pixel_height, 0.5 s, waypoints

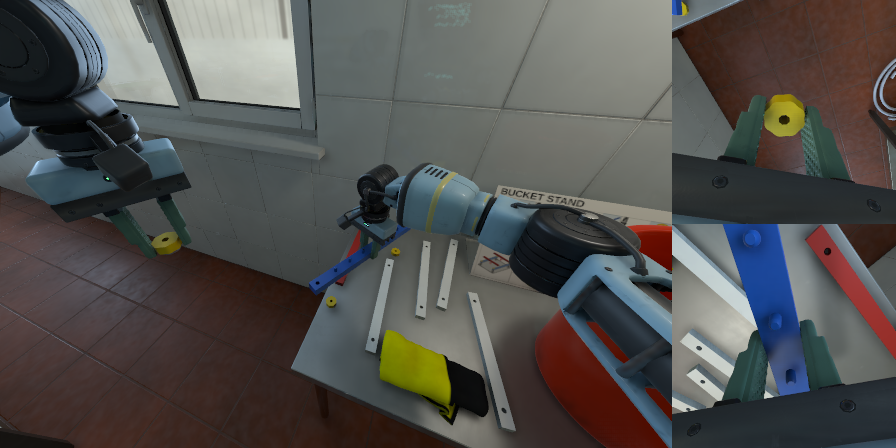R 92 454 428, 0 100 0, -64 0 77, 28. L -229 211 217, 0 100 0, -80 0 -60, 31. Base. Head 0 40. Camera 617, 0 64 77, 100 0 0

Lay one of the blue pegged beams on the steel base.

R372221266500544500492 L165240406500500500490
